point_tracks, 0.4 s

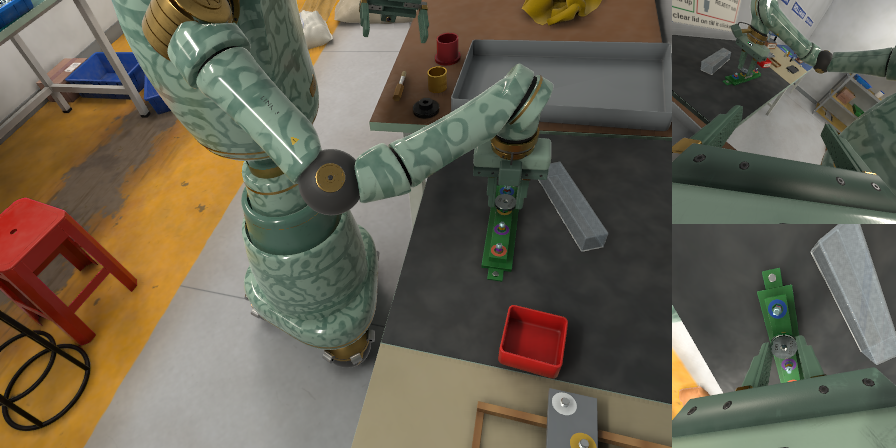R 294 -42 825, 18 65 74, 95 9 -30, 34. L 121 -390 969, 2 91 -42, -99 -5 -14, 110. Base. Camera 682, -18 -65 -74
0: (511.5, 145.3, 0.737)
1: (488.4, 197.4, 0.834)
2: (521.5, 199.7, 0.817)
10: (390.6, -9.9, 1.020)
11: (363.2, 27.9, 0.960)
12: (425.2, 34.6, 0.978)
base: (0.000, 0.000, 0.000)

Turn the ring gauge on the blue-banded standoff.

0: (511.6, 144.9, 0.737)
1: (495.5, 205.1, 0.820)
2: (513.3, 191.7, 0.832)
10: (390.5, -9.9, 1.020)
11: (363.0, 27.9, 0.960)
12: (425.1, 34.6, 0.978)
